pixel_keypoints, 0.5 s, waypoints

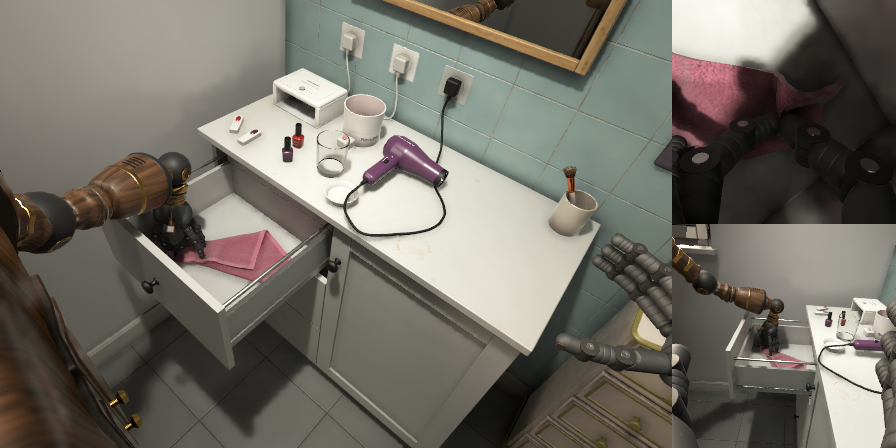R 299 84 485, -78 -50 37, 63 -62 48, 126, tips 0 -75 145, 23 74 147, 0 74 147, -23 74 147. L -430 58 1104, -23 80 55, -96 -9 -27, 0, tips 0 5 144, 23 -78 145, 0 -9 147, -23 -77 145. Camera 1503, 9 -69 -72

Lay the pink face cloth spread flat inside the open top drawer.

R864704500734678501776545501i500500500m500500500r500500500 L338475502333531501341532501t500470479i500499499m500547462r500498499
